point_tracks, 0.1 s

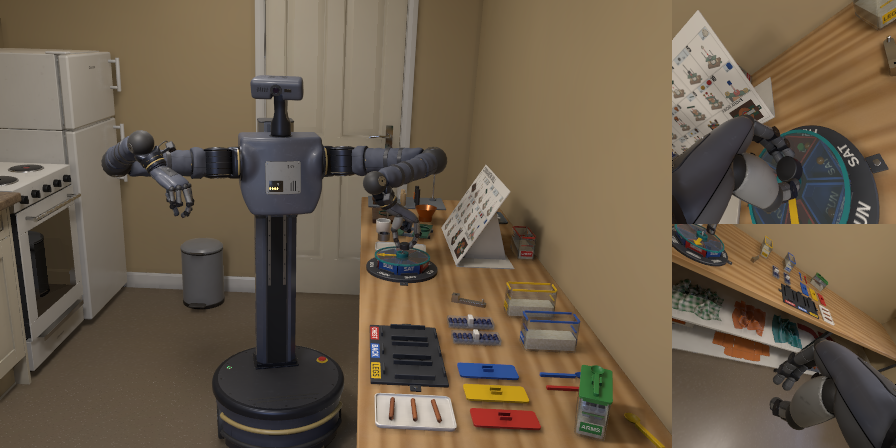R -442 -34 1801, 3 96 29, 89 10 -44, 15, tips 15 32 124, 23 62 126, 7 62 125, -10 40 66, -22 39 59. L 220 62 2010, -3 96 29, -99 2 -16, 25, tips 15 -25 124, 24 -64 125, 7 -66 125, -10 -43 56, -22 -42 51. Base. Camera 744, 3 -96 -29
0: (175.4, 169.6, 1.767)
1: (175.0, 210.4, 1.809)
2: (184.7, 211.5, 1.794)
3: (0.015, 0.032, 0.124)
4: (0.023, 0.062, 0.126)
5: (0.007, 0.062, 0.125)
6: (-0.010, 0.040, 0.066)
7: (-0.022, 0.039, 0.059)
10: (406.4, 206.0, 1.975)
11: (397.3, 242.7, 2.006)
12: (410.9, 242.3, 2.013)
13: (0.015, -0.025, 0.124)
14: (0.024, -0.064, 0.125)
15: (0.007, -0.066, 0.125)
16: (-0.010, -0.043, 0.056)
17: (-0.022, -0.042, 0.051)
base: (0.000, 0.000, 0.000)

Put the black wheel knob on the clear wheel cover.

0: (175.4, 169.7, 1.767)
1: (174.9, 210.5, 1.809)
2: (184.7, 211.6, 1.794)
7: (-0.021, 0.039, 0.059)
10: (405.5, 203.9, 1.996)
11: (399.0, 240.2, 2.027)
12: (407.3, 239.4, 2.037)
13: (0.016, -0.038, 0.121)
14: (0.023, -0.056, 0.123)
15: (0.006, -0.061, 0.123)
16: (-0.010, -0.042, 0.056)
